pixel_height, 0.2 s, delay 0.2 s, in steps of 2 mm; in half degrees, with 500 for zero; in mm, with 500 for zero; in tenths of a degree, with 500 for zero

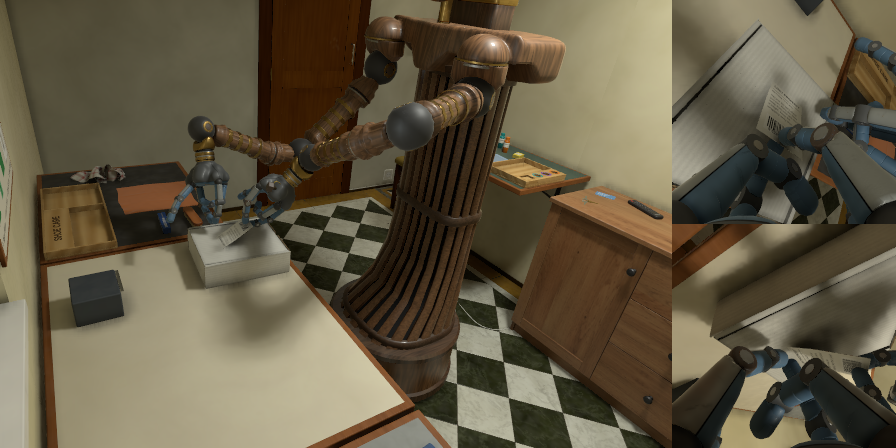R -328 683 1264, 20 89 -42, 68 -43 -59, 0, tips 0 -7 177, -26 0 114, 0 11 180, -140 0 161. L -214 668 1239, -66 72 -21, -65 -69 -33, 0, tips 0 4 175, -26 0 113, 0 -10 179, -139 0 161. Base. Camera 1568, 4 47 88, 100 -9 0

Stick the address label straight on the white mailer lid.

R217223440502499499500t500499500i501500500m500499500r500500500 L249223444500500499501t500494496i500500500m500511494r499500499 B500500500
